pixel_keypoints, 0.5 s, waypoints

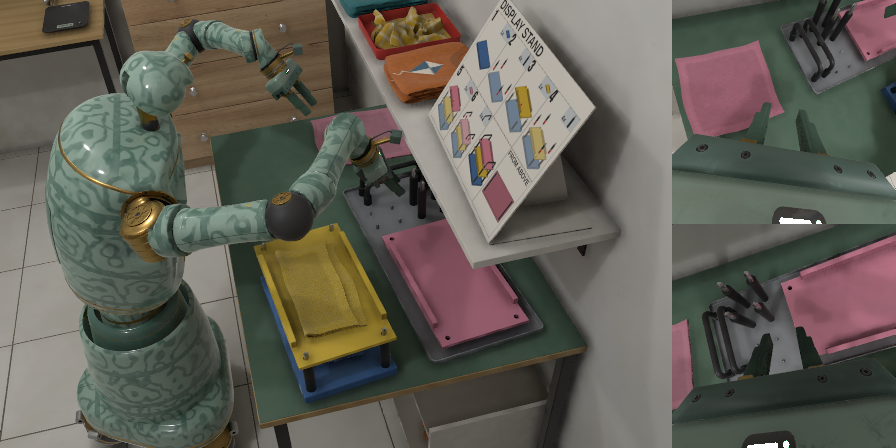R 143 -91 1689, 60 50 62, 20 66 -72, 34. L -72 -311 1897, 65 67 36, -32 67 -67, 36. Base. Camera 1237, -7 -74 -67

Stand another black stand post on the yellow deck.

R540404526564429526573448528 L444270515474325515480308516 B500500500
